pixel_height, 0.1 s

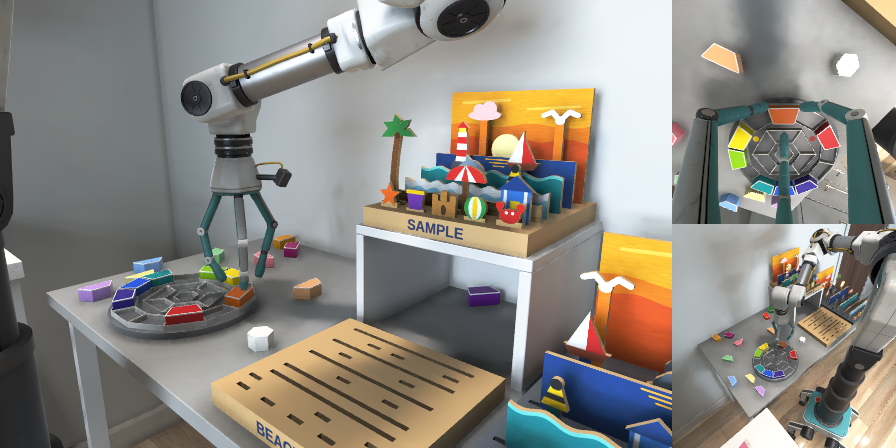R -163 279 776, 0 100 0, -70 0 -71, 56, tips 0 -34 199, 29 17 199, -30 18 200. Base. Camera 346, 0 24 97, 100 2 0

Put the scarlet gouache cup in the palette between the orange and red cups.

R241275067500500500501t500500500i499499500m499500500 B500500500
